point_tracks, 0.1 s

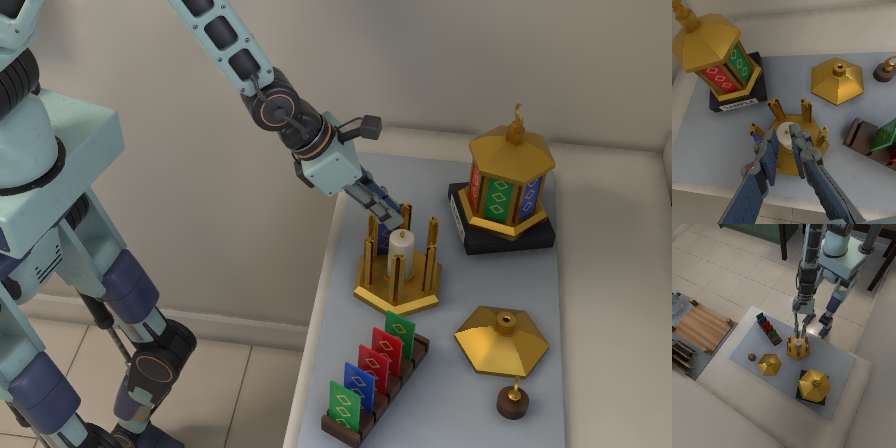R 77 -20 1285, 58 50 64, 16 70 -70, 18. Base. Camera 1073, 0 -71 -71
0: (340.6, 165.5, 1.208)
1: (384.1, 200.8, 1.299)
2: (389.3, 218.4, 1.272)
base: (0.000, 0.000, 0.000)

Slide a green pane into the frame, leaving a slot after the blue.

0: (340.0, 172.6, 1.196)
1: (386.9, 213.1, 1.279)
2: (388.2, 231.7, 1.251)
